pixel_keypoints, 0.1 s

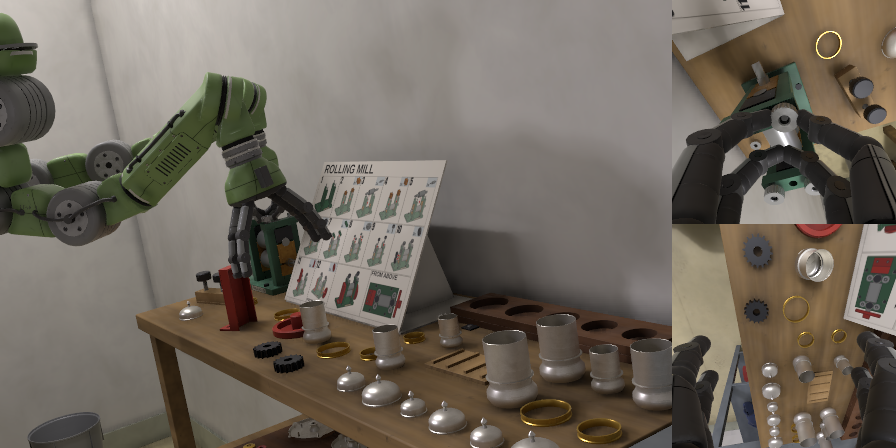R -86 42 1355, 37 92 10, 80 -37 47, 126, tips 18 -74 147, 18 74 147, -18 74 147, -18 -74 147. L -153 -22 1877, 15 95 27, -98 19 -10, 16, tips 19 16 146, 18 -16 146, -18 -4 145, -18 5 145. Base. Camera 430, -17 -97 -16

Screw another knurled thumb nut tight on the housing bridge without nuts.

R416433500i500500500m500500500r500500500 L421404500428484502437482496t500466479i500545468m500542464r500459465 B500500500
